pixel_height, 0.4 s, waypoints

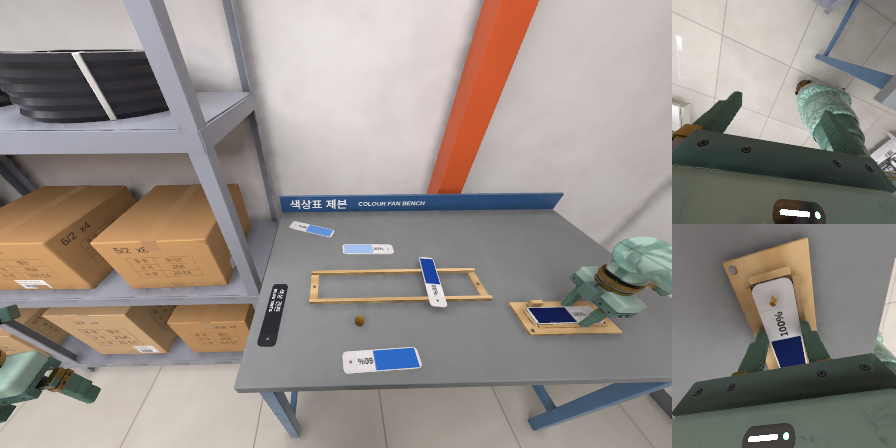R 629 549 309, 0 100 0, 2 0 -100, 45. L -463 449 98, 0 100 0, 98 0 20, 110. Base. Head -11 39. Camera 576, 0 63 78, 100 0 0

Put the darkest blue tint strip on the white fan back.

R576311028500500500515 L046402127 B500500500
